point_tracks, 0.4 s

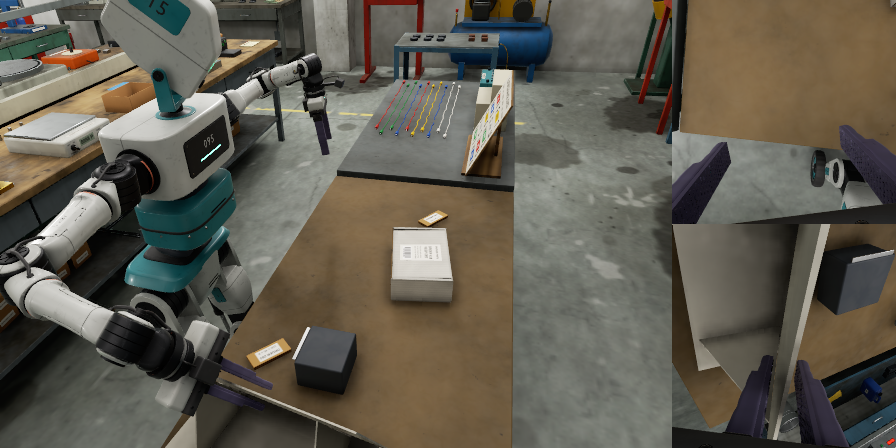R -130 289 829, 62 51 60, 34 -86 37, 24. L -32 -269 1629, 19 83 52, -5 54 -84, 116. Base. Camera 1700, -5 -84 -54
0: (203.2, 370.0, 0.757)
1: (253.1, 406.1, 0.821)
2: (263.5, 380.5, 0.837)
10: (317.9, 107.9, 1.566)
11: (324.2, 150.7, 1.572)
12: (326.7, 134.3, 1.686)
base: (0.000, 0.000, 0.000)

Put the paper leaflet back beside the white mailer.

0: (203.2, 370.2, 0.757)
1: (256.0, 399.3, 0.826)
2: (260.7, 387.6, 0.833)
10: (317.8, 108.0, 1.566)
11: (324.1, 150.9, 1.572)
12: (326.5, 134.3, 1.686)
